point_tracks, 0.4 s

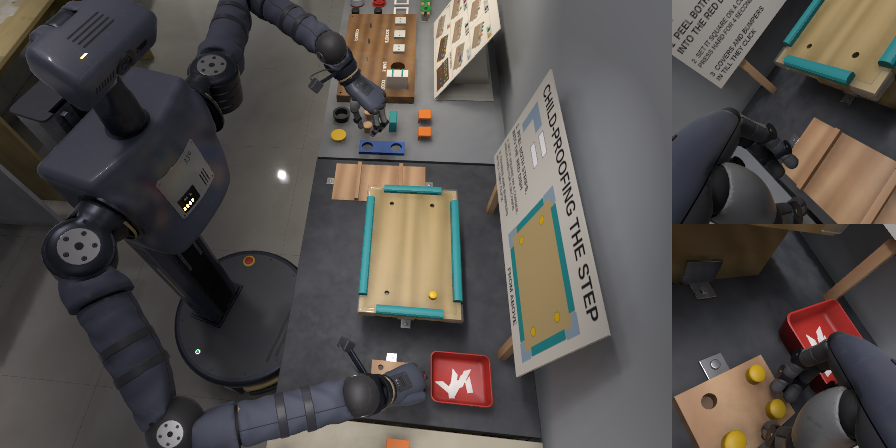R 144 356 955, 7 53 85, 91 -38 16, 24, tips 15 27 125, 24 66 126, 6 67 125, -10 40 66, -22 39 59. L 83 -254 1137, 7 53 85, -85 -42 33, 25, tips 15 -27 124, 24 -67 126, 6 -67 125, -10 -40 66, -22 -39 59. Base. Camera 1035, -7 -53 -85
0: (403.7, 371.3, 0.854)
1: (391.3, 388.6, 0.952)
2: (409.2, 379.8, 0.959)
3: (0.015, 0.027, 0.125)
4: (0.024, 0.066, 0.126)
5: (0.006, 0.067, 0.125)
6: (-0.010, 0.040, 0.066)
7: (-0.022, 0.039, 0.059)
10: (366.0, 90.2, 1.035)
11: (359.0, 123.2, 1.144)
12: (374.0, 129.1, 1.130)
13: (0.015, -0.027, 0.124)
14: (0.024, -0.067, 0.126)
15: (0.006, -0.067, 0.125)
16: (-0.010, -0.040, 0.066)
17: (-0.022, -0.039, 0.059)
base: (0.000, 0.000, 0.000)

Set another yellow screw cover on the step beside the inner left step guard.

0: (403.6, 372.0, 0.855)
1: (394.1, 387.8, 0.954)
2: (406.2, 381.8, 0.959)
3: (0.015, 0.035, 0.124)
4: (0.024, 0.059, 0.125)
5: (0.006, 0.059, 0.125)
7: (-0.021, 0.039, 0.059)
10: (366.3, 90.5, 1.035)
11: (359.2, 123.4, 1.144)
12: (374.2, 129.3, 1.129)
13: (0.015, -0.028, 0.124)
15: (0.006, -0.066, 0.125)
17: (-0.021, -0.039, 0.059)
